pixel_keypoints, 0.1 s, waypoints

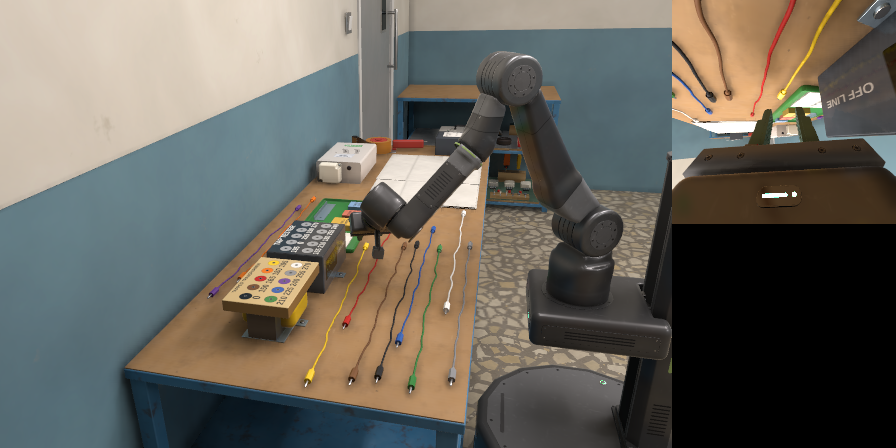R 81 28 1416, -8 31 95, -99 8 -11, 33. Base. Camera 628, -3 -93 -38

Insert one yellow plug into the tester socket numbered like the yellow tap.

R538492501541514501521516501 B501500500
